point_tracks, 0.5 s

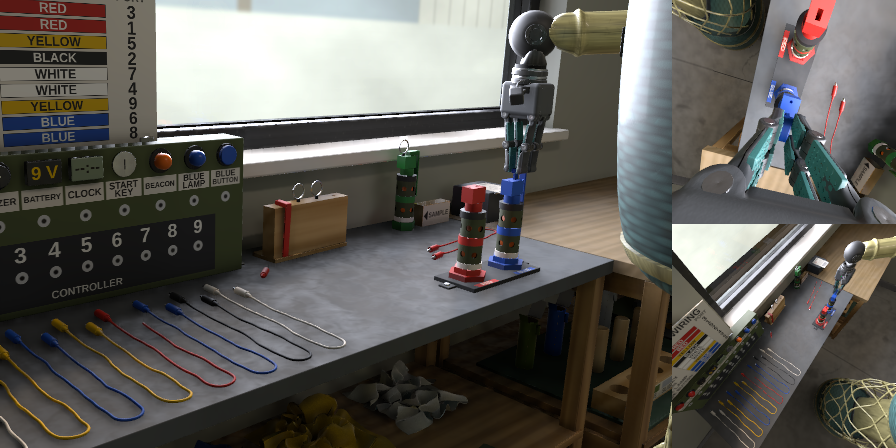R 345 -114 1407, -4 97 23, -69 -19 70, 13. Base. Camera 423, 5 -97 -24
0: (526.4, 96.5, 1.380)
1: (527.6, 162.8, 1.395)
2: (512.2, 160.4, 1.418)
base: (0.000, 0.000, 0.000)

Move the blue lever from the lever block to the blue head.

0: (526.3, 100.2, 1.382)
1: (524.3, 165.8, 1.402)
2: (515.1, 164.3, 1.416)
